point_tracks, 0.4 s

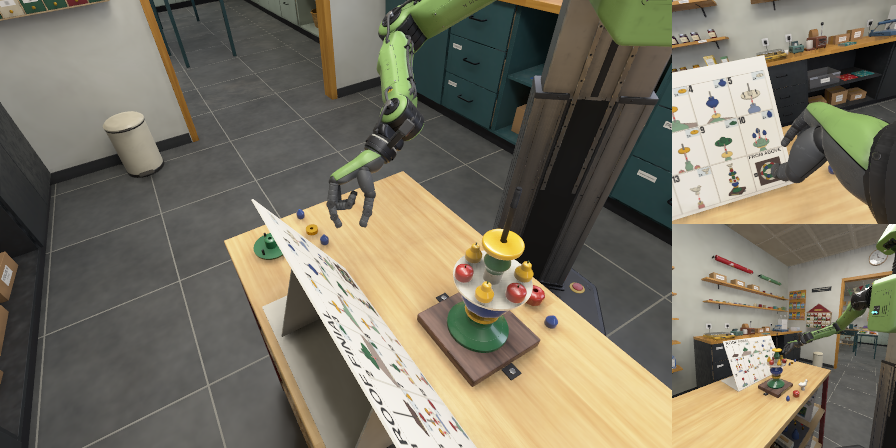R 28 -7 728, 3 100 1, -100 3 5, 18, tips 15 23 125, 16 70 126, 6 43 74, -10 40 66. Camera 1403, -8 -74 -67
0: (348.0, 156.9, 0.727)
1: (359.6, 219.2, 0.727)
2: (339.6, 219.7, 0.729)
3: (0.015, 0.023, 0.125)
4: (0.016, 0.070, 0.126)
5: (0.006, 0.043, 0.074)
6: (-0.010, 0.040, 0.066)

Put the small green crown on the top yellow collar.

0: (312.8, 162.1, 0.797)
1: (322.0, 219.3, 0.797)
2: (303.8, 219.3, 0.801)
4: (0.015, 0.070, 0.126)
